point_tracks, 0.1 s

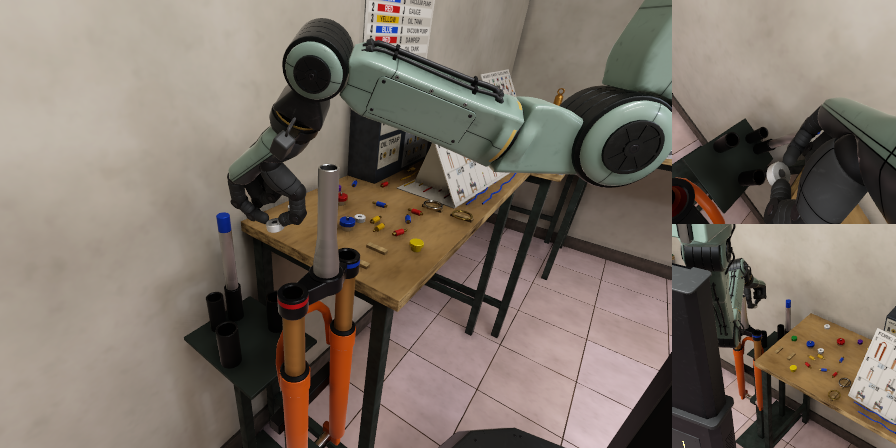R -95 -2 574, 18 79 58, -90 -10 42, 10, tips 22 35 129, 24 75 131, 8 54 75, -14 52 67. Base. Camera 622, 3 -88 -48
0: (251.5, 153.9, 0.504)
1: (283.2, 222.8, 0.568)
2: (267.5, 221.0, 0.580)
3: (0.022, 0.035, 0.129)
4: (0.024, 0.075, 0.131)
5: (0.008, 0.054, 0.075)
6: (-0.014, 0.052, 0.067)
base: (0.000, 0.000, 0.000)

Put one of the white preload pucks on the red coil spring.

0: (245.4, 172.0, 0.460)
1: (274.1, 243.0, 0.530)
2: (262.8, 240.7, 0.538)
3: (0.023, 0.045, 0.125)
4: (0.025, 0.065, 0.126)
5: (0.008, 0.054, 0.076)
6: (-0.013, 0.052, 0.067)
